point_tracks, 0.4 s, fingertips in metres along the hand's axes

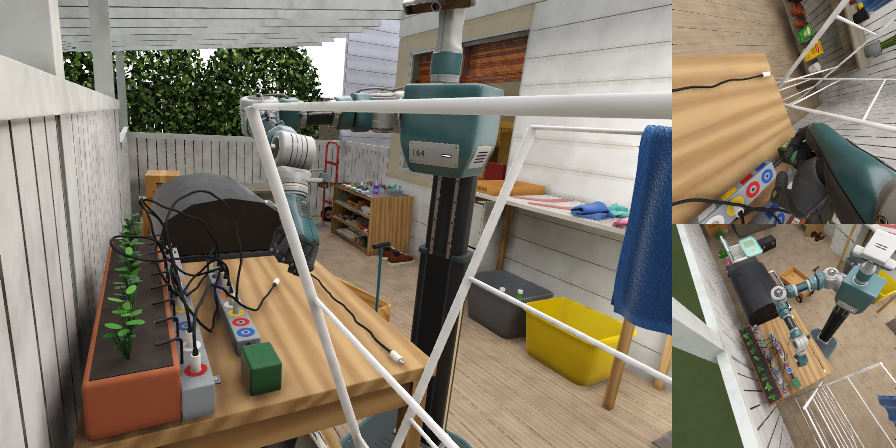R -100 83 769, -49 85 20, 65 50 -57, 10, tips 17 29 106, 18 65 108, 7 44 74, -10 40 66, -22 40 59. Base. Camera 421, 6 -97 -25
0: (312.0, 212.7, 0.746)
1: (277.0, 263.0, 0.778)
2: (286.2, 272.0, 0.761)
3 thumb: (0.017, 0.029, 0.106)
4 index: (0.018, 0.065, 0.108)
5 middle: (0.007, 0.044, 0.074)
6 ring: (-0.010, 0.040, 0.066)
7 little: (-0.022, 0.040, 0.059)
base: (0.000, 0.000, 0.000)

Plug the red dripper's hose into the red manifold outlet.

0: (309.5, 207.2, 0.792)
1: (286.5, 256.9, 0.839)
2: (297.6, 263.9, 0.827)
3 thumb: (0.016, 0.029, 0.106)
4 index: (0.017, 0.065, 0.108)
7 little: (-0.022, 0.040, 0.060)
